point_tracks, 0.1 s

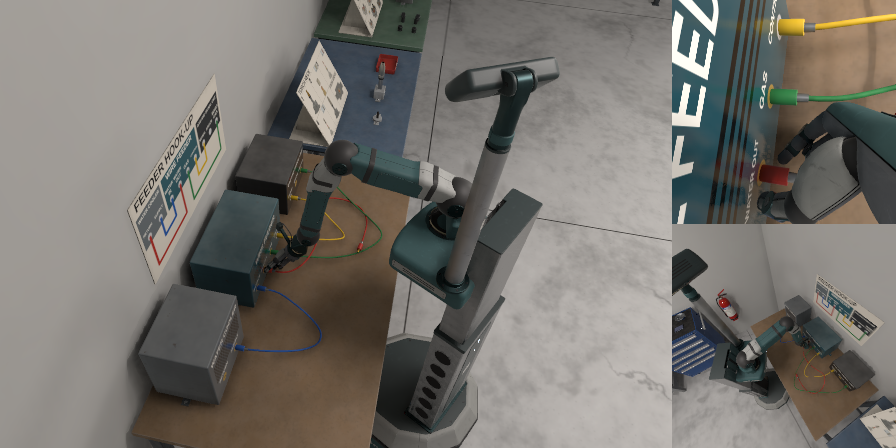R -231 157 1889, -77 62 15, 23 6 97, 21, tips 14 23 124, 15 74 125, 7 44 67. Base. Camera 2438, 4 -66 -75
0: (294.8, 246.9, 1.871)
1: (266.5, 268.2, 1.869)
2: (270.6, 267.9, 1.909)
3: (0.014, 0.023, 0.124)
4: (0.015, 0.074, 0.125)
5: (0.007, 0.044, 0.067)
base: (0.000, 0.000, 0.000)

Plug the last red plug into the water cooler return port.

0: (296.2, 245.5, 1.870)
1: (267.8, 266.8, 1.868)
2: (272.0, 266.5, 1.908)
3: (0.015, 0.022, 0.125)
4: (0.015, 0.072, 0.125)
5: (0.006, 0.044, 0.073)
